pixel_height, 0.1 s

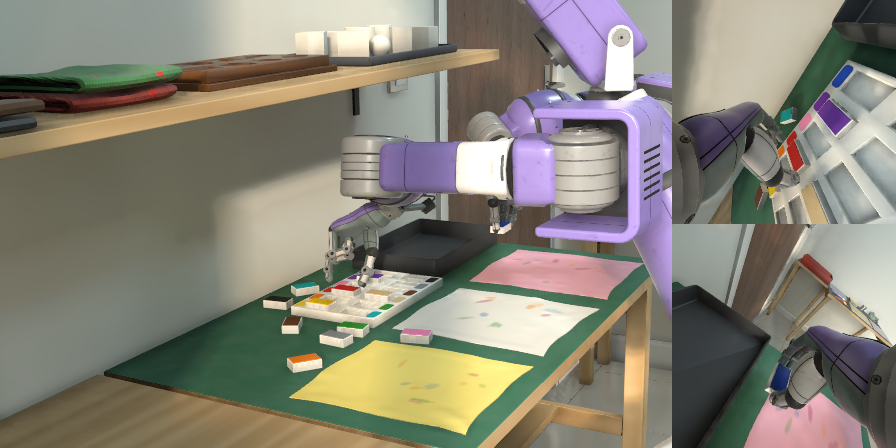R 321 473 1970, 0 100 0, 51 0 86, 42, tips 15 18 124, 24 75 125, 6 74 125, -10 43 56. L 0 500 1706, -23 89 -39, 86 0 -50, 35, tips 15 -13 125, 15 -80 125, 6 -45 63, -10 -43 56. Base. Camera 544, -1 23 97, 100 3 0

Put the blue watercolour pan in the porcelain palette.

R490223072500483500485t501512498i500495500m500494498r500500500 L338268059505499498499t500499500i500499500m500500506r500501505
